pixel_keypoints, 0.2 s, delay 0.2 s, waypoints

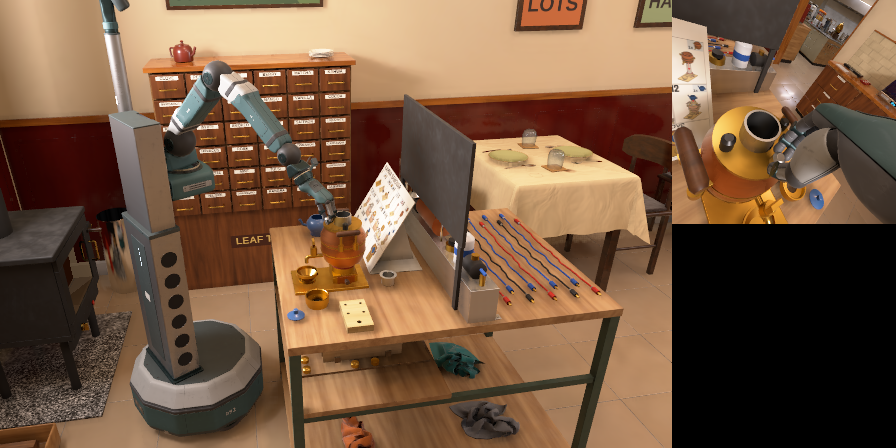R -28 -21 1750, 17 82 54, 66 32 -68, 12, tips 15 33 124, 21 60 125, 4 60 125. Base. Camera 974, -1 -90 -43

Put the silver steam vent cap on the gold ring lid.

R484444501488490499493492504t501506498i500494499m500499500 B500500499
